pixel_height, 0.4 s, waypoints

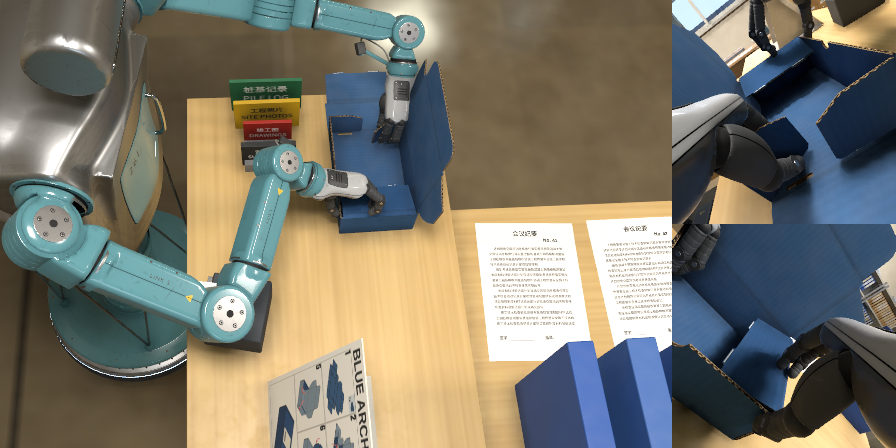R 125 1373 654, 25 96 -12, 97 -24 7, 55, tips 14 8 124, 21 79 126, 3 78 123. L 193 1437 857, -15 96 -22, -14 20 97, 0, tips 22 -42 122, 20 -54 126, 4 -48 122. Base. Camera 1453, 6 91 41, 100 -6 0

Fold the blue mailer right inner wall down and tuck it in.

R354211066500500504499t501502500i500501500m501503503 L379138000502501503500t495491497i500513495m500500502 B500500500
